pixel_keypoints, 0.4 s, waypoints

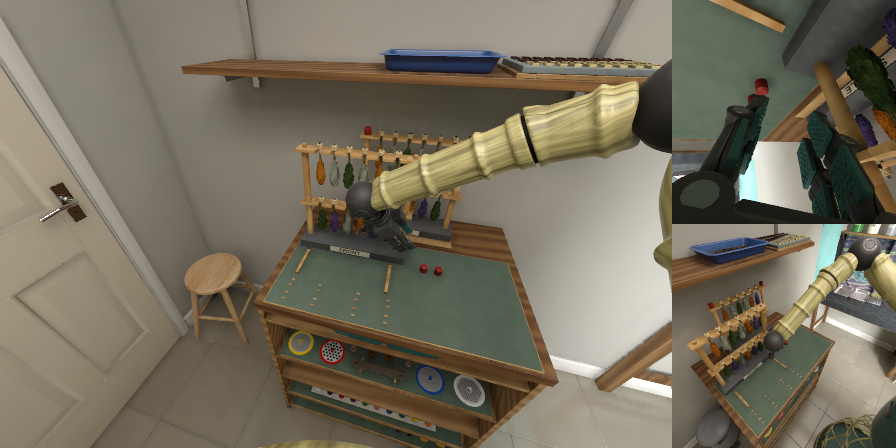R 201 43 771, 59 44 68, 0 -84 54, 42. Camera 649, 0 -80 -60

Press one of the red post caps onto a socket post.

R556527578583560543574540559
